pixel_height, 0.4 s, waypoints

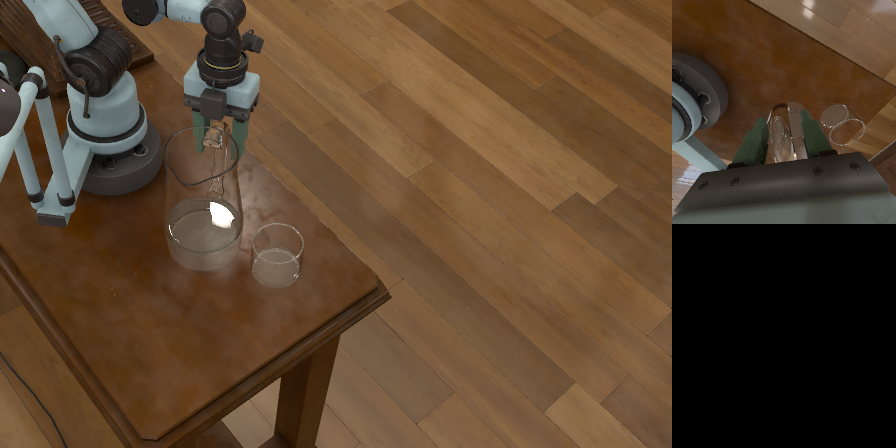R -80 807 796, -1 99 -12, 97 -2 -24, 46. Camera 947, 9 77 63, 99 -12 0

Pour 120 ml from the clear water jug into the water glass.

R219152126468498508500
